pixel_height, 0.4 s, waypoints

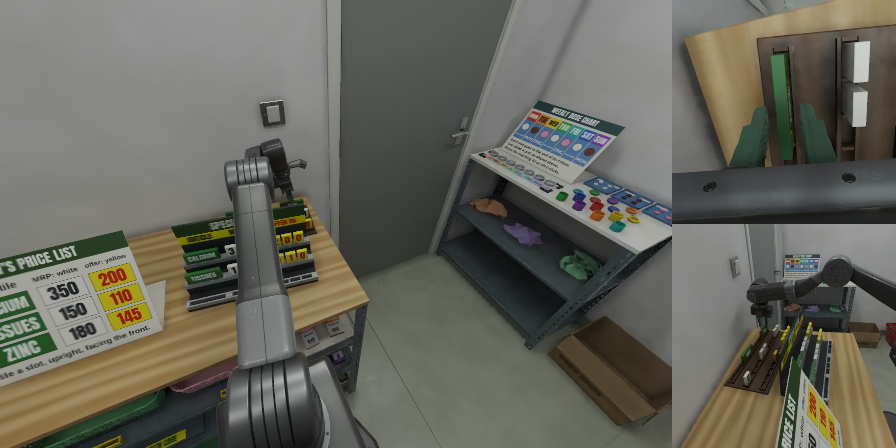R -188 652 901, 13 98 11, 29 7 -95, 26. Base. Camera 734, 0 66 75, 100 0 0

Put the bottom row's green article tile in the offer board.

R290201059 B500500500
